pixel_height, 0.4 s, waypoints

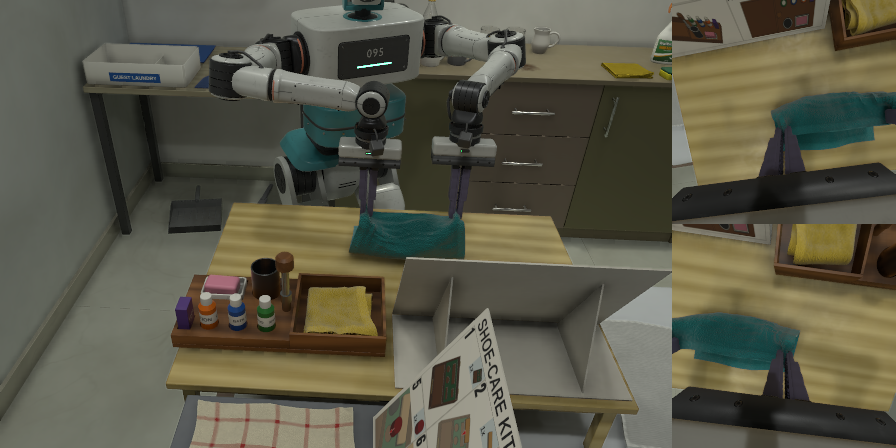R 81 702 1090, 0 100 -1, -100 0 7, 4. L 278 699 1079, 0 99 -13, -100 1 8, 4. Base. Camera 809, 1 56 83, 100 -2 0

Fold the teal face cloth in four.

R367211074501501499499 L452215076508501500498 B500500500
